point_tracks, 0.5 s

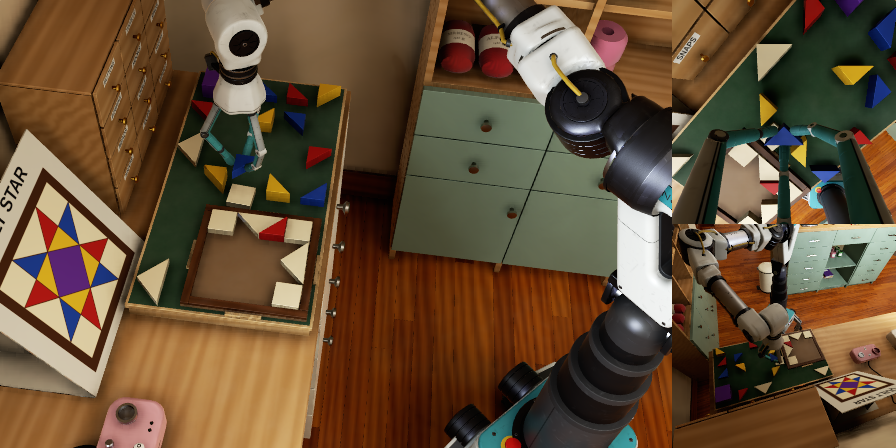R -168 -115 1425, -7 61 79, 99 -8 15, 22, tips 0 -17 199, 15 8 199, -16 9 199. Base. Camera 1165, 6 -61 -79
0: (239.2, 109.8, 1.330)
1: (229.2, 159.2, 1.422)
2: (252.8, 157.6, 1.428)
3: (0.000, -0.017, 0.199)
4: (0.015, 0.008, 0.199)
5: (-0.016, 0.009, 0.199)
base: (0.000, 0.000, 0.000)

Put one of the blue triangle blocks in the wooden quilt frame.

0: (280.6, 168.9, 1.258)
1: (272.1, 216.8, 1.351)
2: (288.2, 215.5, 1.355)
3: (0.000, -0.010, 0.197)
4: (0.005, 0.003, 0.196)
5: (-0.005, 0.004, 0.196)
